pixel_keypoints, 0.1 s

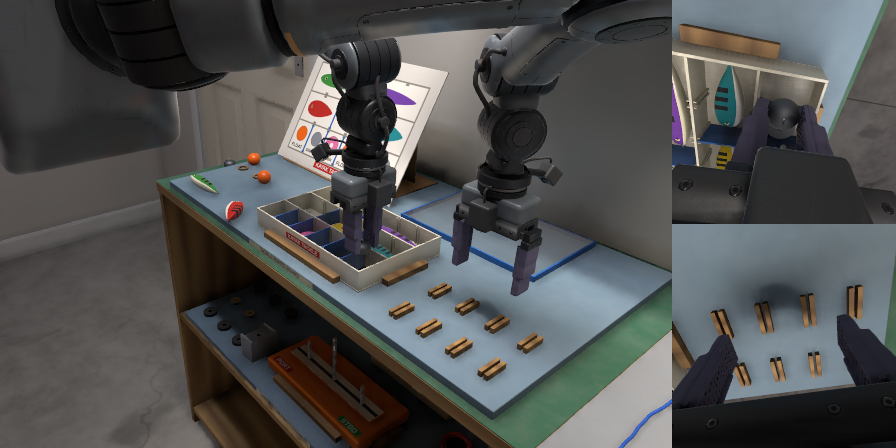R 219 65 796, -1 89 45, 63 35 -69, 93. L 42 28 898, -1 89 45, -78 28 -57, 29. Base. Camera 510, 1 -89 -45

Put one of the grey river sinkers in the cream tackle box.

R663450500620542500685590500 L529423492521530501531524483
